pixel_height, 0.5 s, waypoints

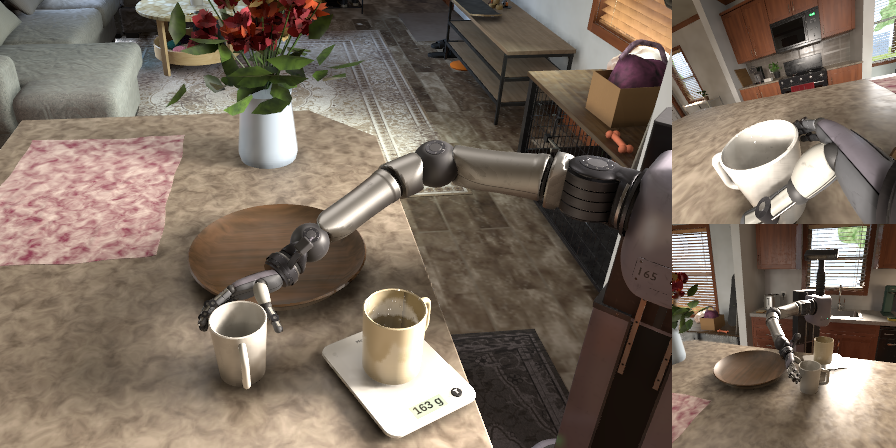R -152 711 798, -7 44 -89, -100 -4 6, 81, tips 13 -23 96, 17 101 97, 3 102 98, -11 102 95. Camera 789, 0 54 84, 100 -1 0

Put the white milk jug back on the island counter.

R242276144500500500500t500500500i500500500m500500500r500500500
